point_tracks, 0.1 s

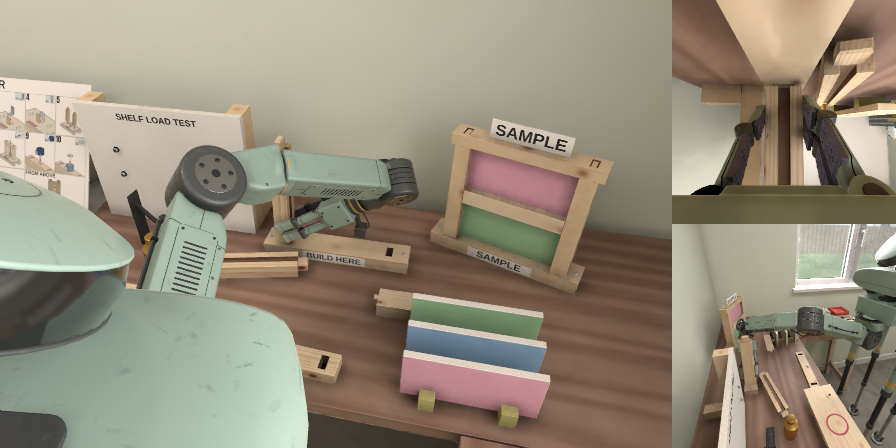R -91 -3 1048, -82 29 48, -23 61 -76, 43. Base. Camera 708, -2 -79 -61
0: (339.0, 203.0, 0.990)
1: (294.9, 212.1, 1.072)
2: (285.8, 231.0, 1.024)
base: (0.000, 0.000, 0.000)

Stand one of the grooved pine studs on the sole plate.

0: (337.8, 211.5, 1.005)
1: (294.7, 223.0, 1.085)
2: (286.9, 238.8, 1.044)
